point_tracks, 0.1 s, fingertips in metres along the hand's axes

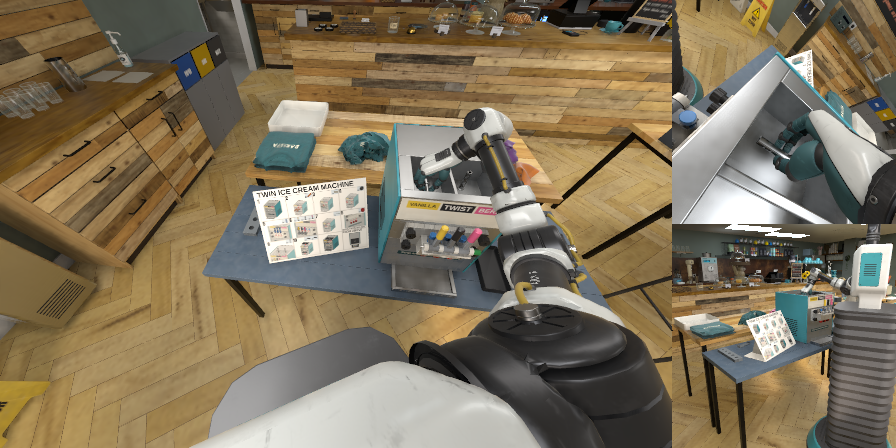R 290 -112 711, 8 57 82, -99 -5 14, 10, tips 15 35 124, 24 60 125, 6 59 125, -10 41 57, -22 41 52. Base. Head -20 52. Camera 1544, 0 -62 -79
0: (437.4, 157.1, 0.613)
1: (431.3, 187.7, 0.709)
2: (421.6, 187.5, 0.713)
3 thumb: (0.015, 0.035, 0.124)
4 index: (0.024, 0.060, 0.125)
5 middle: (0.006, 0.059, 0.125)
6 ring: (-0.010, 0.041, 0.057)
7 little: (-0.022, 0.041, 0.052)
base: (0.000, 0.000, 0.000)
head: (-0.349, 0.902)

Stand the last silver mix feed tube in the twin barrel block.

0: (438.9, 153.2, 0.604)
1: (430.9, 184.7, 0.701)
2: (424.2, 184.6, 0.704)
3 thumb: (0.015, 0.044, 0.121)
4 index: (0.023, 0.055, 0.124)
5 middle: (0.006, 0.055, 0.123)
7 little: (-0.022, 0.042, 0.051)
